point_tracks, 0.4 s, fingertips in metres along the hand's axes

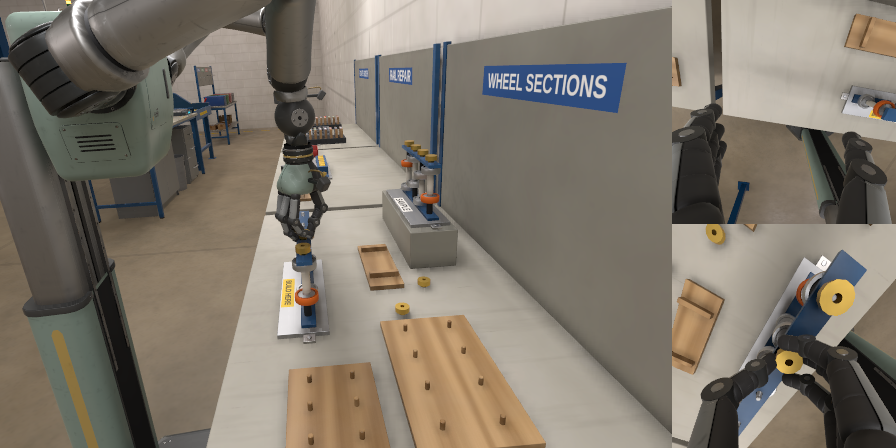R -66 13 880, 5 94 35, -76 27 -59, 22, tips 0 -15 143, 23 3 141, 0 25 147, -23 4 141. L -117 -252 1233, 5 94 35, 18 34 -93, 126, tips 0 76 145, 23 -74 147, 0 -74 147, -23 -74 147. Base. Camera 488, -5 -94 -35
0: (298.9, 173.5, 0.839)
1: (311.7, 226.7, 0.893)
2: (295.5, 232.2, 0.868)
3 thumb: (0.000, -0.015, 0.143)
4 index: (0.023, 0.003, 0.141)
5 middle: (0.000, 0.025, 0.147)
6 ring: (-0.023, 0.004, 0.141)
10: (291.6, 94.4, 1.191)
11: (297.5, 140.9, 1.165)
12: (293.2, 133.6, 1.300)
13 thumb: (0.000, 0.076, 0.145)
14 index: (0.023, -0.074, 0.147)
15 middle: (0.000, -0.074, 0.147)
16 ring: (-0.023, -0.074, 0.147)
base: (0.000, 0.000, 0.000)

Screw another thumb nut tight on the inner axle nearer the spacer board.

0: (297.8, 173.8, 0.835)
1: (309.2, 230.2, 0.873)
2: (296.7, 229.7, 0.880)
3 thumb: (0.000, 0.010, 0.130)
5 middle: (0.000, -0.003, 0.138)
6 ring: (-0.023, 0.003, 0.141)
10: (291.5, 94.4, 1.191)
11: (297.4, 140.9, 1.165)
12: (293.0, 133.6, 1.300)
